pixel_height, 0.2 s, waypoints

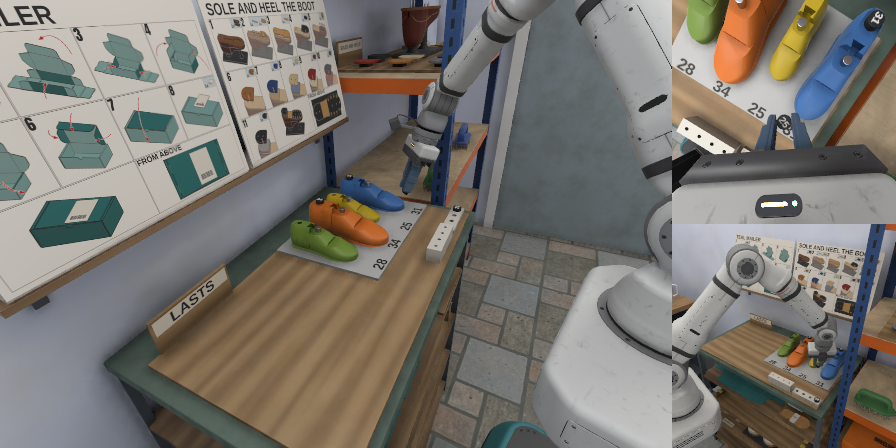R 159 396 844, -33 94 -5, -14 0 99, 20. Base. Camera 501, -3 51 86, 100 7 0

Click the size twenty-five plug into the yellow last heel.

R382183107501523501480 B500500500
